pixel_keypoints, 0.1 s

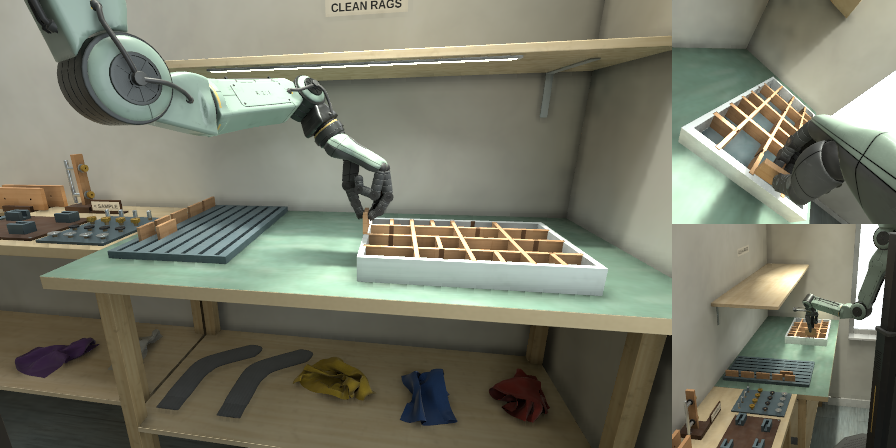R 64 -27 738, 3 98 21, 99 1 -17, 4, tips 20 44 148, 31 67 150, 8 68 149, -14 46 71. Base. Camera 295, -2 -96 -28

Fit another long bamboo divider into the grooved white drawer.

R546396489543482488551482489t501514496i498491497m499493497r500500500 B500500500
